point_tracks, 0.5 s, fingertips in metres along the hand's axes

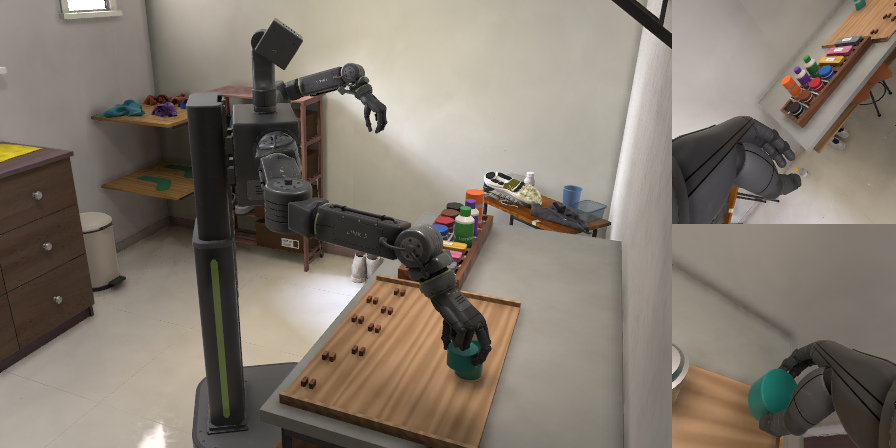R 222 221 1047, 0 93 37, 73 25 -63, 47, tips 13 8 105, 20 67 105, 5 67 105, -8 34 48, -18 34 44. L 129 -322 2041, 0 93 37, -81 -21 54, 15, tips 13 -25 105, 20 -53 105, 5 -54 105, -9 -34 55, -18 -33 50. Base. Camera 734, 0 -93 -37
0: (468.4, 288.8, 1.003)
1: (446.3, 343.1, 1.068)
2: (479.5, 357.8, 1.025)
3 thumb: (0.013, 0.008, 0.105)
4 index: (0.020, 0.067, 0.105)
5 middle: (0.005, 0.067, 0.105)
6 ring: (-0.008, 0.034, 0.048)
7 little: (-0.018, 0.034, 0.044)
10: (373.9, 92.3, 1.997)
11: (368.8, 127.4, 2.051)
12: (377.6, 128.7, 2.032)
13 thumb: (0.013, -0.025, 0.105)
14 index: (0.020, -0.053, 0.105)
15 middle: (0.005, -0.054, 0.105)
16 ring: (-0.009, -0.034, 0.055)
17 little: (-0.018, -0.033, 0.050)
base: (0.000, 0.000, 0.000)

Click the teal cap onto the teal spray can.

0: (477.3, 244.4, 1.052)
1: (457.3, 303.9, 1.100)
2: (486.1, 305.4, 1.095)
3 thumb: (0.013, 0.021, 0.104)
4 index: (0.019, 0.061, 0.105)
5 middle: (0.005, 0.060, 0.104)
6 ring: (-0.008, 0.035, 0.047)
7 little: (-0.018, 0.035, 0.043)
13 thumb: (0.012, -0.025, 0.104)
